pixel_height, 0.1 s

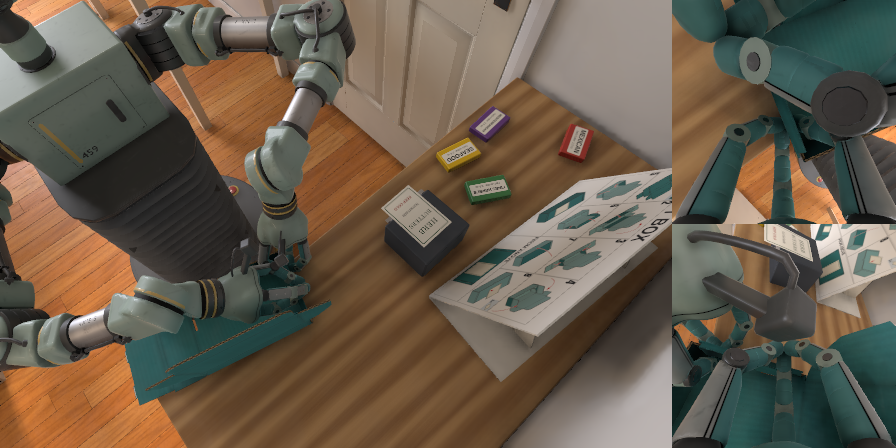R -116 710 212, 76 60 27, 33 0 -94, 1, tips 0 -9 147, 8 4 147, -7 4 147. L -150 774 279, -5 93 -35, -81 -25 -53, 5, tips 0 17 146, 7 -3 145, -4 -5 145. Base. Camera 804, -7 90 43, 100 7 0

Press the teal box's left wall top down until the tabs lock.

R298287094500500500499t500505499i494497498m506496497 L288264029500500500495t500491496i489506494m509507493
